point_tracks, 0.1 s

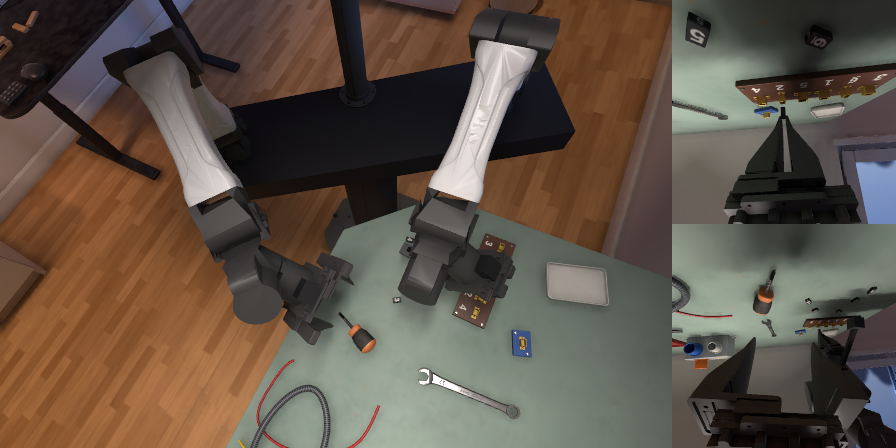R 2 133 630, 78 46 42, 45 -88 13, 75. L 262 123 663, 75 56 36, 48 -83 28, 5. Camera 738, -16 -40 -90
0: (276.2, 272.3, 0.580)
1: (323.6, 326.8, 0.624)
2: (348.7, 276.1, 0.636)
10: (438.3, 256.8, 0.619)
11: (484.2, 286.0, 0.666)
12: (479.0, 298.3, 0.659)

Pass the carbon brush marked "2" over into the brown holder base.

10: (437.9, 257.3, 0.621)
11: (483.4, 287.0, 0.667)
12: (478.7, 298.1, 0.661)
